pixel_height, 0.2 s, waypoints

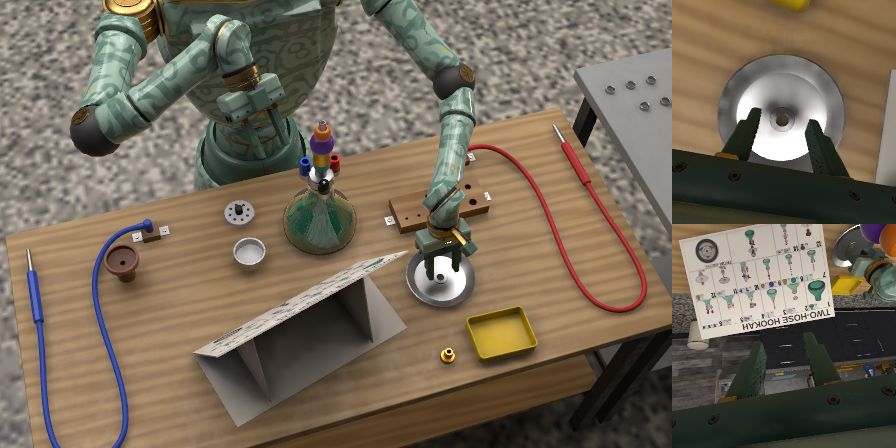R -79 1288 1012, 39 76 -52, 80 1 60, 43. L 287 1678 980, 10 97 -23, -94 2 -35, 50. Base. Camera 1719, 3 84 55, 100 -3 0

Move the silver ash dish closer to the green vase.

R271144431 L441271031
